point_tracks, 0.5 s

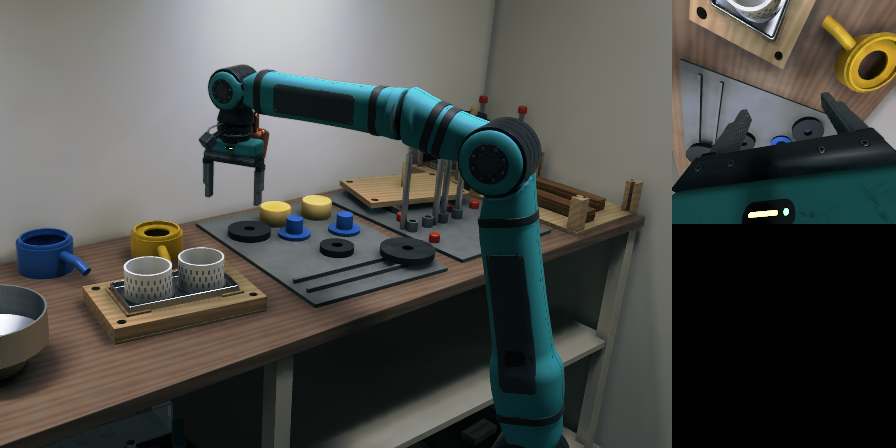R -213 -61 1727, -6 93 36, -95 -17 27, 98. Base. Camera 749, 6 -93 -36
0: (233.3, 137.6, 1.684)
1: (258.6, 198.3, 1.712)
2: (206.3, 189.3, 1.743)
base: (0.000, 0.000, 0.000)

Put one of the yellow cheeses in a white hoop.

0: (258.7, 124.6, 1.822)
1: (281.4, 180.7, 1.851)
2: (233.8, 172.9, 1.882)
